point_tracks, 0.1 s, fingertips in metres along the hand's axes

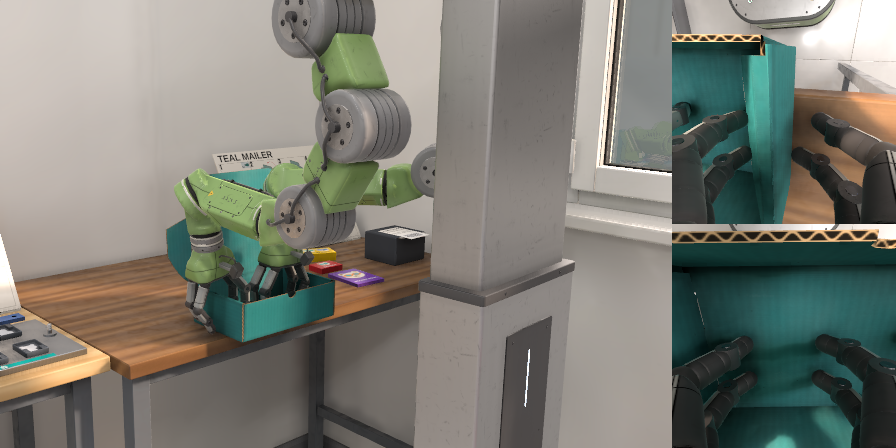R -119 168 1624, -7 97 25, -70 13 -70, 54, tips 19 -34 147, 18 36 147, -18 34 147, -18 -34 147. L -224 179 1511, 8 92 39, -71 32 -62, 54, tips 18 31 147, 18 -39 147, -18 -38 147, -18 15 147. Base. Camera 1324, 2 -98 -21
0: (280.4, 248.6, 1.594)
1: (290.7, 300.9, 1.650)
2: (263.6, 308.1, 1.598)
3 thumb: (0.019, -0.034, 0.147)
4 index: (0.018, 0.036, 0.147)
5 middle: (-0.018, 0.034, 0.147)
6 ring: (-0.018, -0.034, 0.147)
10: (209.2, 259.8, 1.464)
11: (202.2, 323.9, 1.488)
12: (233.3, 308.5, 1.534)
13 thumb: (0.018, 0.031, 0.147)
14 index: (0.018, -0.039, 0.147)
15 middle: (-0.018, -0.038, 0.147)
16 ring: (-0.018, 0.015, 0.147)
base: (0.000, 0.000, 0.000)

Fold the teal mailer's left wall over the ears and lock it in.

0: (282.4, 255.2, 1.597)
1: (294.5, 306.5, 1.657)
2: (262.9, 315.0, 1.596)
3 thumb: (0.017, -0.038, 0.148)
4 index: (0.018, 0.044, 0.149)
6 ring: (-0.018, -0.035, 0.147)
10: (207.8, 261.5, 1.465)
11: (200.8, 325.6, 1.488)
12: (231.5, 310.7, 1.533)
14 index: (0.018, -0.038, 0.147)
15 middle: (-0.018, -0.036, 0.147)
16 ring: (-0.018, 0.009, 0.147)
